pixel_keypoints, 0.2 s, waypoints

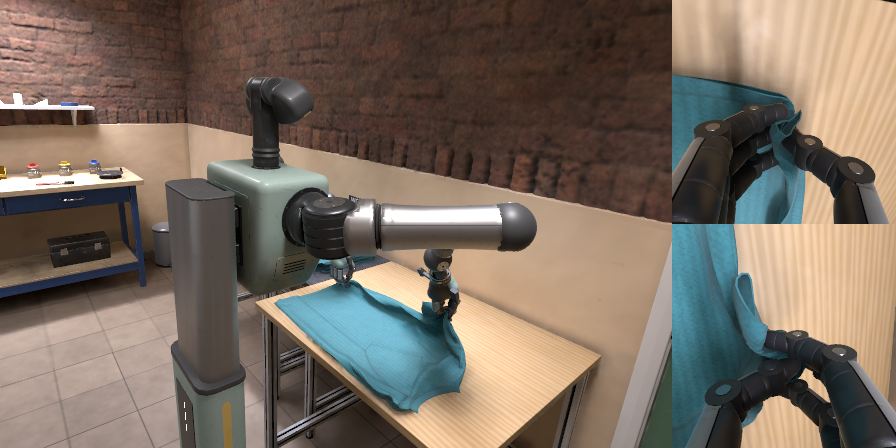R 337 268 1267, 25 75 61, 76 -54 35, 0, tips 0 5 139, 23 -8 140, 0 17 150, -23 -8 140. L 40 225 1618, 16 88 45, 77 -40 50, 2, tips 0 7 142, 23 -6 144, 0 -13 147, -23 -7 145. Base. Camera 737, 4 -95 -30

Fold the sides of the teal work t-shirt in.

R597593482600631488604625487t500513491i500500499m500472488r500499500 L501546495509581495507583499t500489495i500503499m500511496r500504499 B500500500
